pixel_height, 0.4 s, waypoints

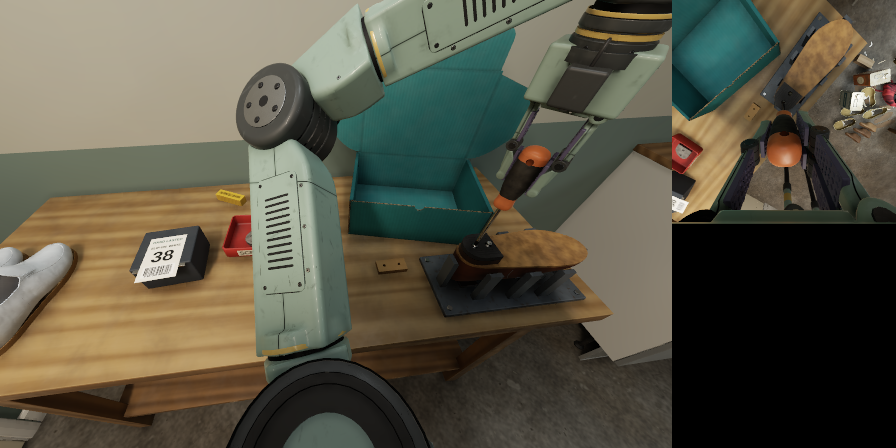R 263 194 287, 3 100 3, 71 0 -71, 31. Base. Head -4 46. Camera 498, 0 72 69, 100 0 0

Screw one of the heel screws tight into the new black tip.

R522174302502610503491 B500500500 E499499
